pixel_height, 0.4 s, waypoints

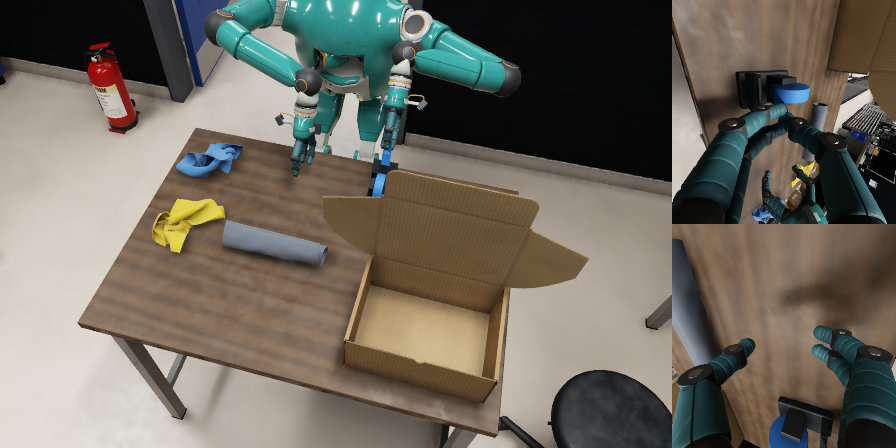R -89 1109 1030, -10 93 -35, 28 36 89, 64, tips 0 -41 145, 12 40 146, -12 40 147. L 147 1041 1046, -18 72 -67, -19 -69 -70, 0, tips 0 3 146, 12 -5 147, -12 -3 146. Base. Camera 1184, 1 80 60, 100 -1 0

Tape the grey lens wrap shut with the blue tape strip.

R300163075500500500501t500500500i500500500m500501500 L387140154498500500500t500486492i500512494m500510495 B501500500
